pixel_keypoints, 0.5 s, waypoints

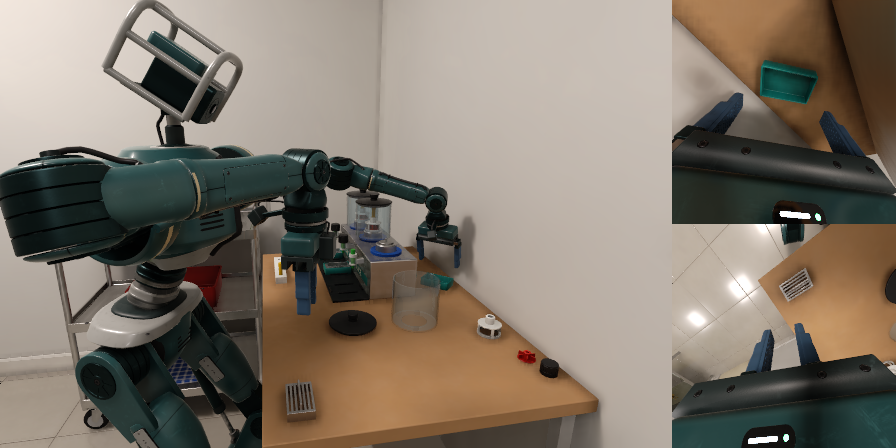R -46 123 616, 0 97 25, 16 -24 96, 30. L 327 113 1228, 15 89 44, -79 -16 59, 108. Base. Camera 504, 0 -97 -25

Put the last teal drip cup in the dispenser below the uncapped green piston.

R469506500466625500474604500 L598531515581573513619587516 B500500500
